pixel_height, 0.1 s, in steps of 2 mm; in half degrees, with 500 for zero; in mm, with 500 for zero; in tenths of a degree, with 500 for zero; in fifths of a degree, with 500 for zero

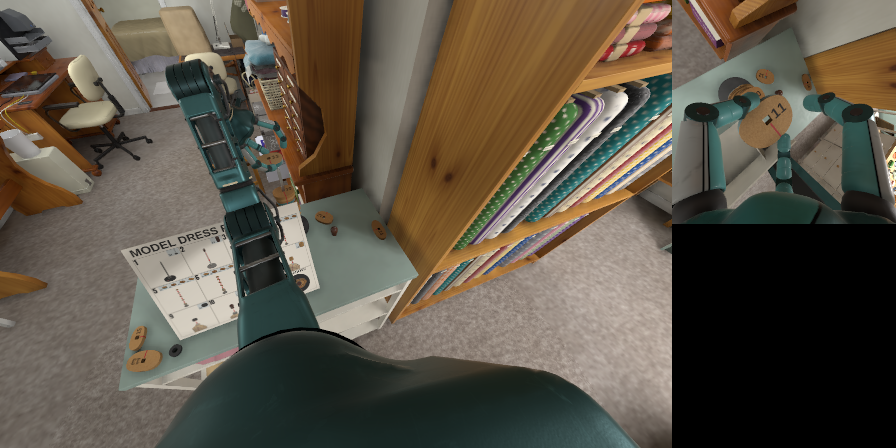R -171 364 526, 53 81 26, 73 -28 -62, 61, tips 0 -41 152, 30 17 151, -35 20 152. Base. Head -24 52. Camera 1492, 0 79 61, 100 0 0

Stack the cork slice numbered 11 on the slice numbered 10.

R278153561500500500485t500505499i500500499m506497499
